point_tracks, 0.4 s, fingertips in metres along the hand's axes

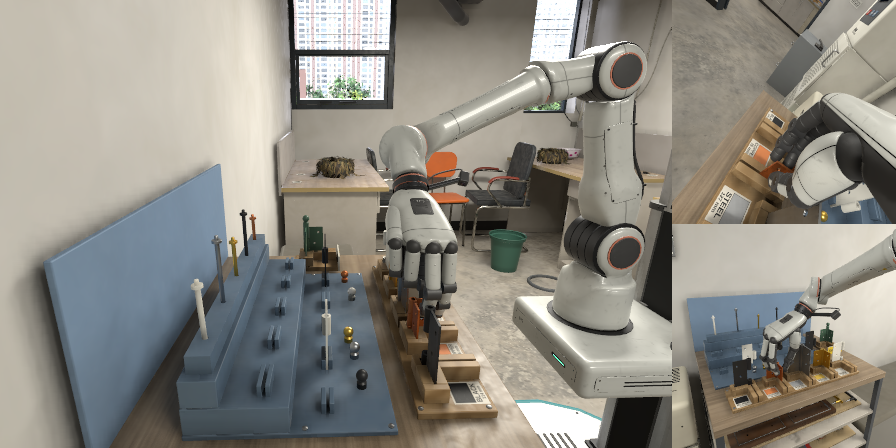R 159 135 683, -2 98 21, 6 21 -98, 13, tips 21 48 176, 33 83 178, 8 83 178, -14 59 81, -31 58 73. Base. Camera 359, 0 -96 -29
0: (432.1, 233.6, 0.658)
1: (424.8, 297.8, 0.699)
2: (430.4, 305.4, 0.667)
3 thumb: (0.021, 0.048, 0.176)
4 index: (0.033, 0.083, 0.178)
5 middle: (0.008, 0.083, 0.178)
6 ring: (-0.014, 0.059, 0.081)
7 little: (-0.031, 0.058, 0.073)
base: (0.000, 0.000, 0.000)

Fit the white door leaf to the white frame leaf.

0: (430.4, 204.2, 0.640)
1: (423.3, 271.1, 0.685)
2: (426.2, 279.0, 0.646)
3 thumb: (0.021, 0.045, 0.176)
4 index: (0.034, 0.086, 0.178)
5 middle: (0.008, 0.087, 0.178)
6 ring: (-0.014, 0.058, 0.090)
7 little: (-0.030, 0.056, 0.083)
